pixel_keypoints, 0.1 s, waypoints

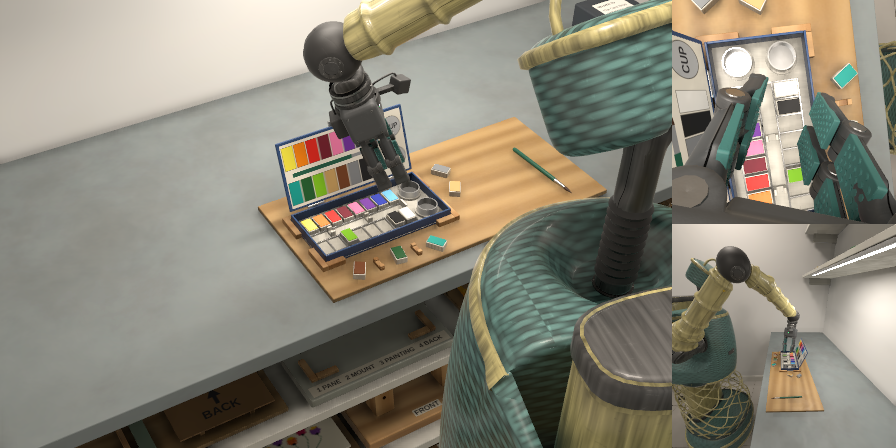R 83 -90 1586, 38 68 63, 10 64 -76, 38. Camera 1827, -1 -77 -64

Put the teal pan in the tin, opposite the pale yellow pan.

R538357492554420498570450499
